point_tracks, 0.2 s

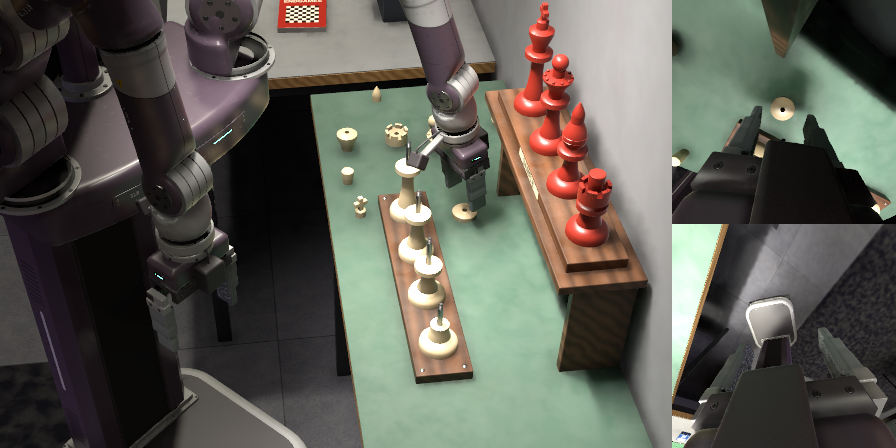R -177 118 1322, 2 75 66, -64 52 -57, 94. L 216 -56 1721, 18 68 71, 47 57 -67, 60. Base. Camera 1163, -2 -75 -66
0: (186.6, 246.2, 1.242)
1: (228.2, 290.0, 1.354)
2: (164.8, 340.7, 1.289)
10: (457.6, 136.1, 1.636)
11: (477.7, 202.9, 1.695)
12: (450.9, 176.4, 1.748)
base: (0.000, 0.000, 0.000)

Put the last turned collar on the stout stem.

0: (186.5, 246.4, 1.242)
1: (228.1, 290.1, 1.354)
2: (164.7, 340.9, 1.289)
10: (456.9, 137.0, 1.638)
11: (477.3, 203.4, 1.697)
12: (450.4, 176.8, 1.751)
